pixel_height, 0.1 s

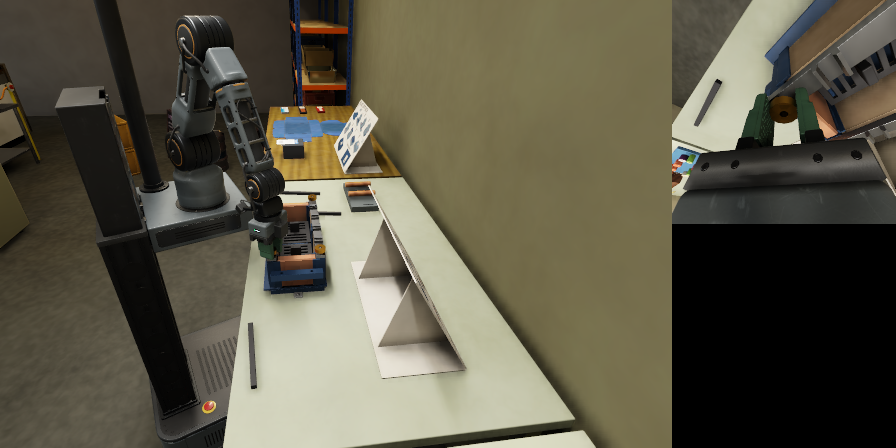R -163 543 777, 0 100 0, 43 0 90, 27. Base. Camera 682, 1 51 86, 100 -2 0

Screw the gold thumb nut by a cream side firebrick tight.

R270249140500500500510 B500500500
